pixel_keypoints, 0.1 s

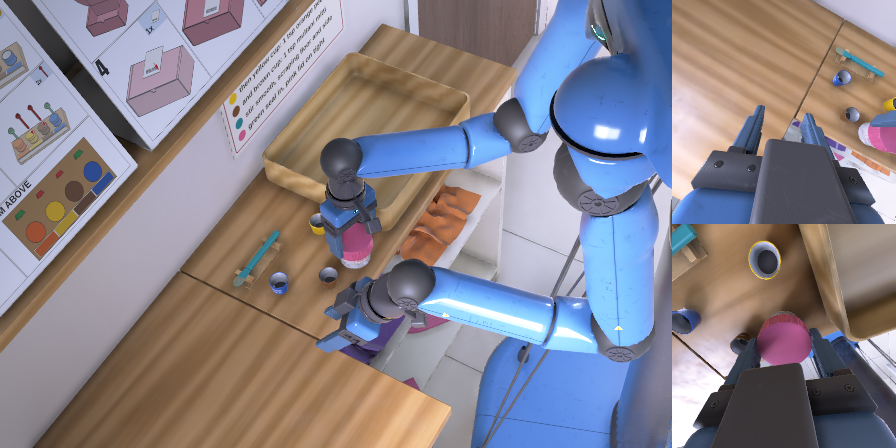R 31 26 1860, 9 60 79, 74 -57 35, 70. L -9 177 1677, -56 38 74, 21 -79 57, 54. Base. Camera 1554, -10 -60 -79

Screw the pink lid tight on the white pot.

R510463502496531509536513496 L535620500 B500500500
